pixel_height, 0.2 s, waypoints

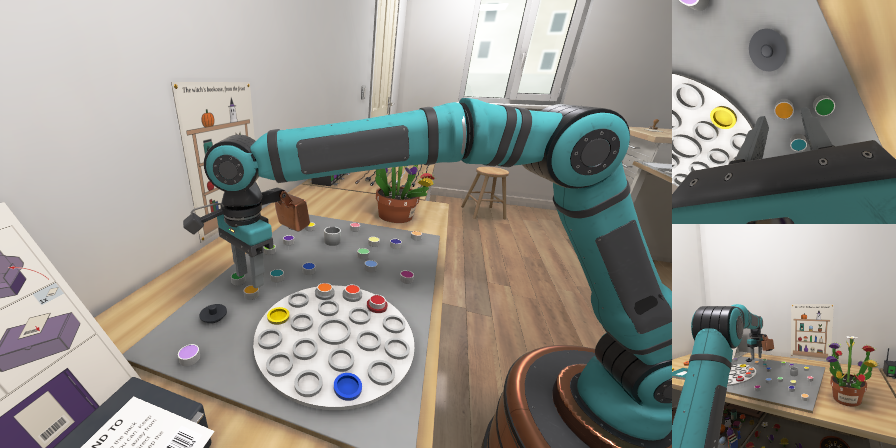R -164 354 519, 0 100 0, -74 0 67, 46. Camera 417, 1 42 91, 100 -2 0

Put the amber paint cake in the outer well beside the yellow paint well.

R249279052
